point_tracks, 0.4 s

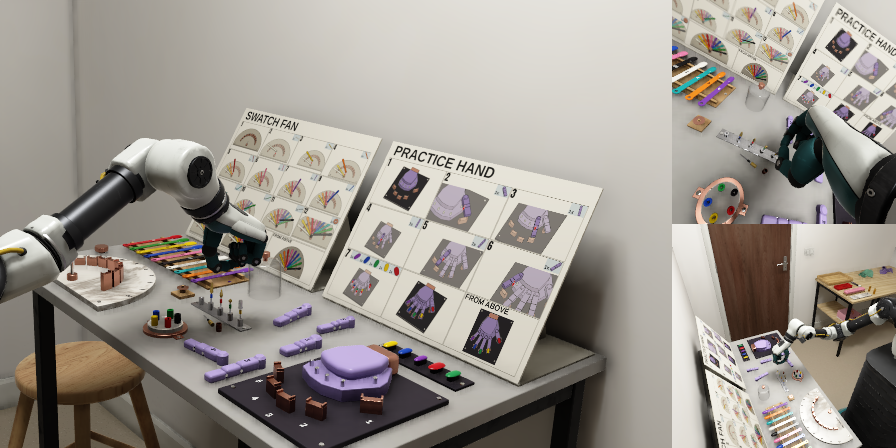R -162 74 1298, -14 89 43, 77 -18 61, 0, tips 17 39 106, 19 50 107, 6 44 68, -10 41 60, -21 40 54. Base. Camera 509, 5 -96 -26
0: (235.7, 200.8, 1.246)
1: (223.4, 272.9, 1.292)
2: (234.5, 270.2, 1.304)
3: (0.017, 0.039, 0.106)
4: (0.019, 0.050, 0.107)
5: (0.006, 0.044, 0.068)
6: (-0.010, 0.041, 0.060)
7: (-0.021, 0.040, 0.054)
base: (0.000, 0.000, 0.000)

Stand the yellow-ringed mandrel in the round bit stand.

0: (241.4, 196.4, 1.269)
1: (234.7, 273.7, 1.293)
2: (244.9, 271.2, 1.307)
3: (0.018, 0.040, 0.105)
4: (0.020, 0.048, 0.107)
7: (-0.021, 0.040, 0.055)
